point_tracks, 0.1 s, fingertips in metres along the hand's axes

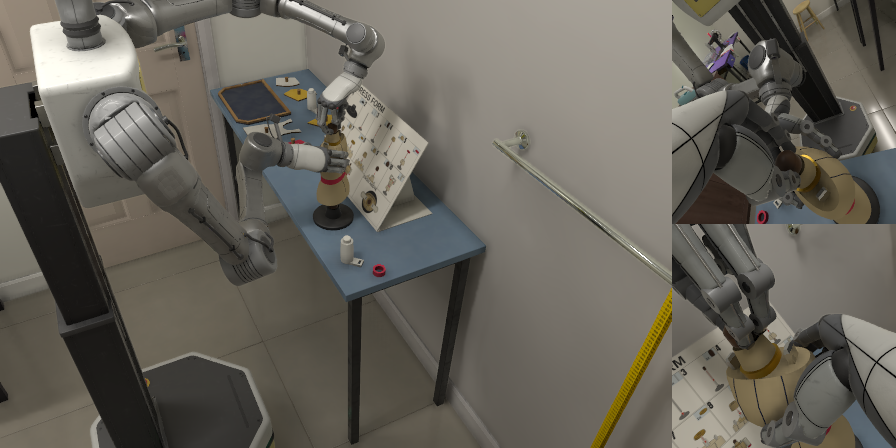R -17 -194 1617, 40 -11 91, 89 28 -35, 73, tips 11 5 134, 26 93 136, 7 94 135, -11 93 131. L -9 -262 1566, 0 77 64, 73 -44 52, 18, tips 16 -33 134, 25 -68 135, 7 -67 134, -11 -46 60. Base. Camera 1916, -1 -77 -64
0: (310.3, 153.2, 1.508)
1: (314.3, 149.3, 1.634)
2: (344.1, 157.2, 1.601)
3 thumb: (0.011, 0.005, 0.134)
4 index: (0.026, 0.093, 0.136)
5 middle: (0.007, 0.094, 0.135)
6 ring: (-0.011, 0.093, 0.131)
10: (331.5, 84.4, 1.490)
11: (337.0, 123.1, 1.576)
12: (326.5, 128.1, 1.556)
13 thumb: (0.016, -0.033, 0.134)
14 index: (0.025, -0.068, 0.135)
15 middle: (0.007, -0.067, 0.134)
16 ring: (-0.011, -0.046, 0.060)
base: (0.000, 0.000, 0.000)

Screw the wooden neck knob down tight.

0: (315.5, 155.2, 1.502)
1: (315.6, 151.4, 1.625)
2: (342.3, 155.8, 1.606)
3 thumb: (0.011, 0.036, 0.131)
4 index: (0.024, 0.076, 0.134)
5 middle: (0.007, 0.084, 0.134)
6 ring: (-0.010, 0.088, 0.131)
10: (331.0, 84.2, 1.488)
11: (334.5, 123.6, 1.572)
12: (329.2, 127.1, 1.558)
13 thumb: (0.011, -0.072, 0.116)
14 index: (0.022, -0.044, 0.125)
15 middle: (0.006, -0.052, 0.127)
